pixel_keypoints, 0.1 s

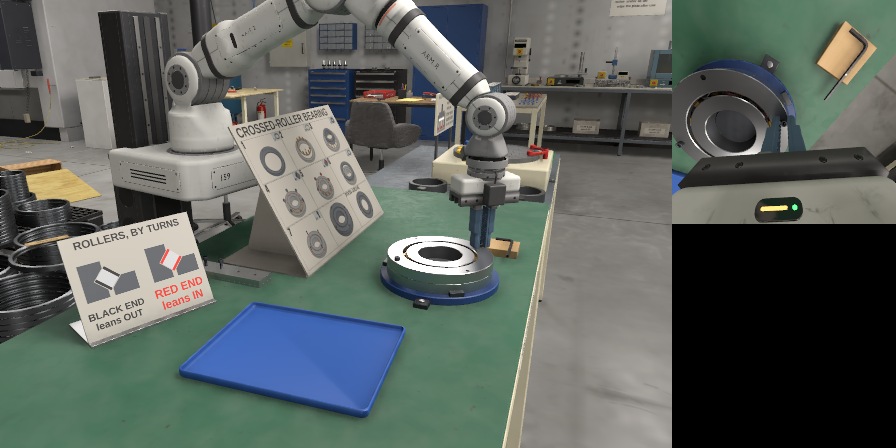R 261 29 946, 1 95 32, 97 -8 21, 9. Base. Camera 389, -1 -95 -31

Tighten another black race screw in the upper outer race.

R648426500637524501647522499
